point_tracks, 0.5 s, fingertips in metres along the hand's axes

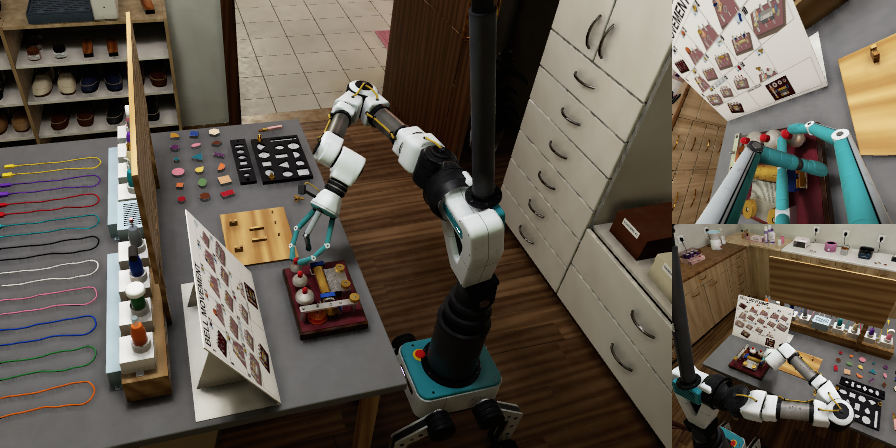R -105 95 1589, -48 87 -5, 20 17 97, 39, tips 0 54 155, 12 6 199, -10 2 198. Base. Camera 1228, 6 -74 -67
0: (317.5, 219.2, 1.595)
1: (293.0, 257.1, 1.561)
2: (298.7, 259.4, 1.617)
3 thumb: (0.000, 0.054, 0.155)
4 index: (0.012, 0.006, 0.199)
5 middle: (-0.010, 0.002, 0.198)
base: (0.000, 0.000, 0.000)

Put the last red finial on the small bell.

0: (317.4, 219.2, 1.595)
1: (292.2, 256.8, 1.554)
2: (299.3, 259.7, 1.624)
3 thumb: (0.000, 0.053, 0.155)
4 index: (0.022, 0.012, 0.199)
5 middle: (-0.019, 0.009, 0.199)
